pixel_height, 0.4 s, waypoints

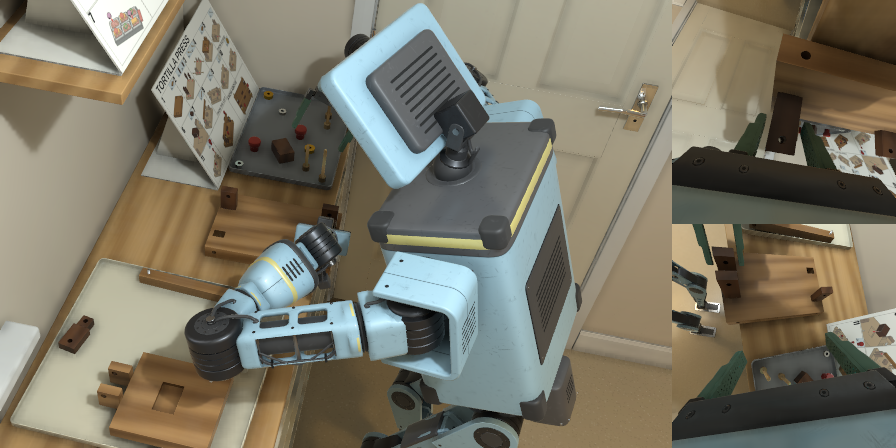R 84 1191 1472, -40 84 -36, -91 -39 11, 110. L 110 1296 1262, 12 62 77, -99 0 15, 49. Base. Camera 1380, 7 71 70, 99 -10 0

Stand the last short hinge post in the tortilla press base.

R319133189500500501500 L321227123500500501501 B500500500
